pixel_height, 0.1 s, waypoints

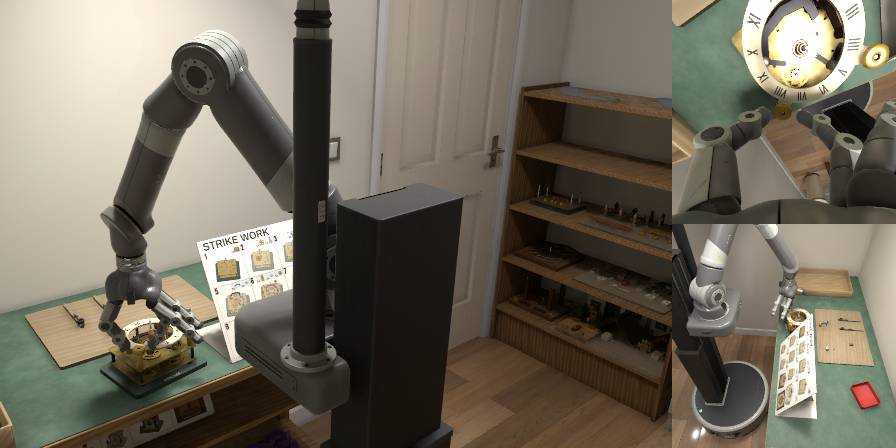R -405 716 1182, 0 100 0, 98 0 20, 34, tips 0 -30 176, 30 125 157, 0 27 178, -30 124 157. Base. Camera 842, 1 35 94, 100 -3 0

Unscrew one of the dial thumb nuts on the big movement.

R139342120500500500499t500501500i500500500m500499500r500500500 B500500501
